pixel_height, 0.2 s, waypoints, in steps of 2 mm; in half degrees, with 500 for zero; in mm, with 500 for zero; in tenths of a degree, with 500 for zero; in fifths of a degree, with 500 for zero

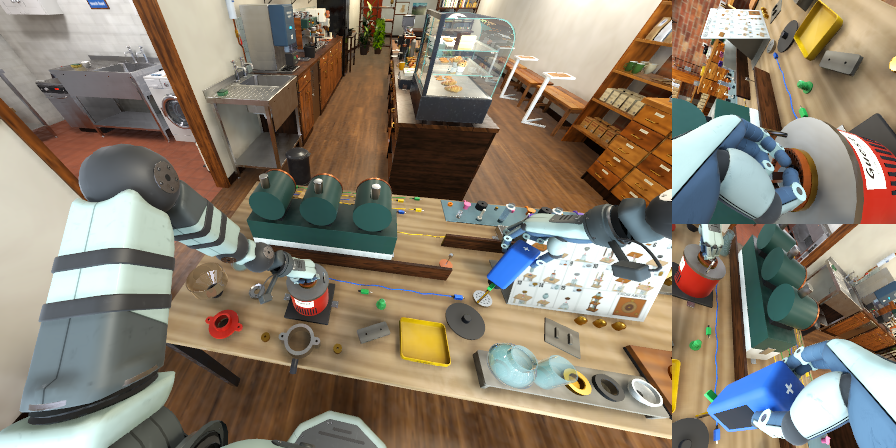R 367 362 275, 1 100 1, -58 0 82, 35, tips 13 15 104, 20 64 105, 6 64 105, -8 32 49. L -91 605 360, -5 98 20, -98 -1 -18, 0, tips 14 -30 91, 15 -47 92, 5 -37 59, -8 -34 52. Base. Head 10 45. Camera 1564, 0 71 71, 100 0 0

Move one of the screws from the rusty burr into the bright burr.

R521253602500500500486t504540483i498478494m499480492r500500500 L305280480t500498499i500501499m500500501r500500500 B500499500 E502499
